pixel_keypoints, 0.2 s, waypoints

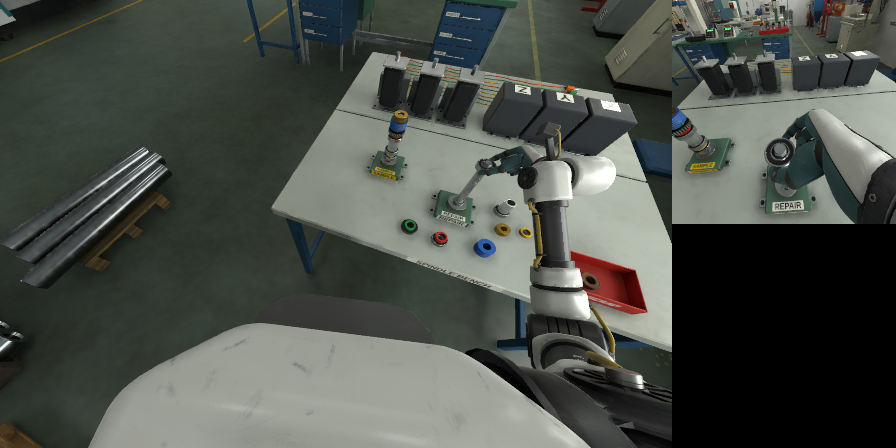R 432 -166 635, -48 2 88, 66 -65 37, 29, tips 15 16 124, 14 76 125, 6 45 62, -10 43 56, -22 42 51. Base. Camera 693, 0 -51 -86

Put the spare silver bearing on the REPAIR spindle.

R702395511647420513651409505t502525495i504475494m500499500r500500500l500500500 B500500500
